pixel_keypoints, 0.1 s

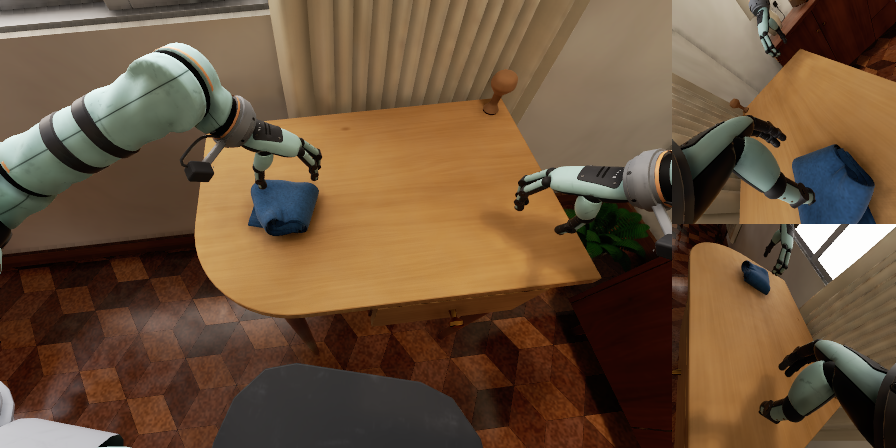R 298 -13 451, 3 50 87, -69 -62 38, 47, tips 13 10 104, 18 69 105, 4 69 105. L -77 -73 500, 0 48 88, -97 22 -12, 70, tips 13 2 104, 18 -81 105, 3 -81 105. Base. Camera 649, -3 -49 -87

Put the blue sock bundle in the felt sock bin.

R761402500725507500682465500t500500500i500501500m500500500 L453337501428431494487422501i500499500 B500500500
